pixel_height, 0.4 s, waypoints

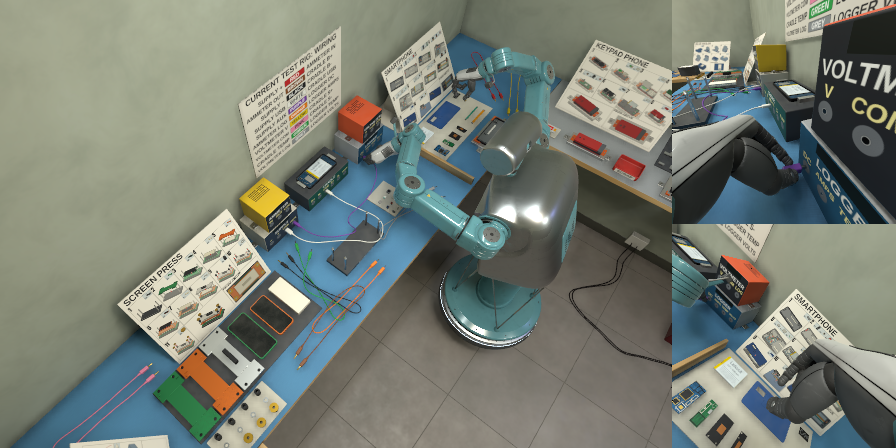R 477 1253 1378, -2 100 -3, -83 0 56, 11, tips 15 28 124, 15 65 125, 6 44 75. L 115 1429 1211, -48 77 41, 64 0 77, 0, tips 15 -35 124, 16 -55 125, 7 -45 63. Base. Camera 1474, -1 85 53, 100 1 0

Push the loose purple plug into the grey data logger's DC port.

R459094221500500500501t500499500i499500500m500500500 L366157043501500501500t503483494i503517493 B500500500
